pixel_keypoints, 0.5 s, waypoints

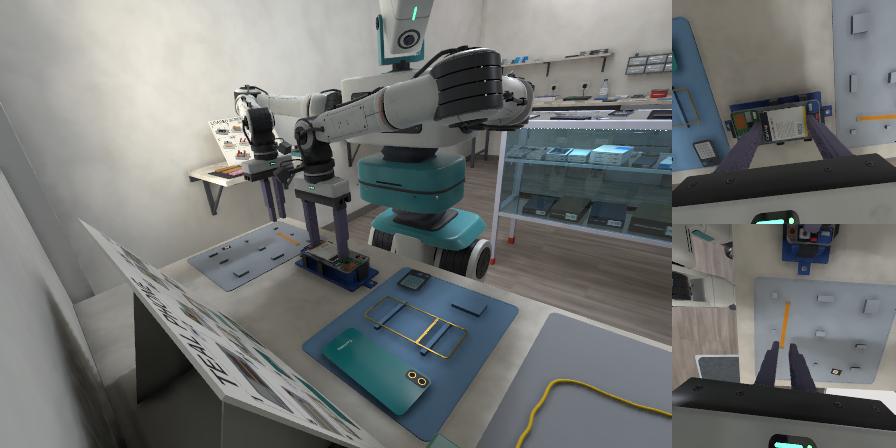R -166 -25 912, 10 91 40, -76 33 -56, 19. L -17 54 737, 11 91 40, -70 -22 68, 82. Base. Camera 393, -10 -91 -40

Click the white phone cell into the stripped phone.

R433425500447482500435489500 L485458497482525483503537513 B500500500
